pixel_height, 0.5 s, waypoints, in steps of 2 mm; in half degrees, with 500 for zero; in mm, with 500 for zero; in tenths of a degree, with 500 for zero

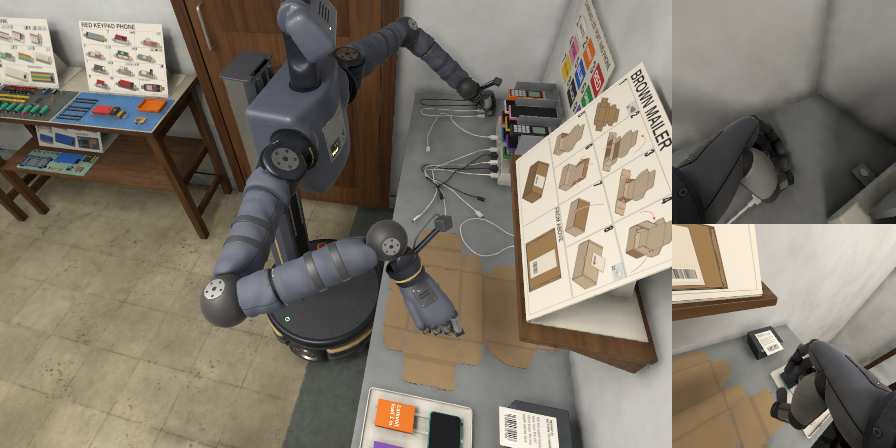R 169 756 371, 31 94 14, 41 0 -91, 13, tips 17 28 106, 17 67 108, 6 43 74, -10 40 66, -22 39 60. L 569 1021 1378, 48 85 -21, -40 0 -92, 0, tips 17 -36 107, 18 -58 108, 7 -44 74, -10 -40 66, -21 -39 60. Base. Camera 1804, -5 77 63, 100 6 0

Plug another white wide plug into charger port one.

R445315524500500500501t500499500i500501499m500500500r500500500l500500500 L490106404500497501513t500509500i499491500m500500500l500500499 B500500500
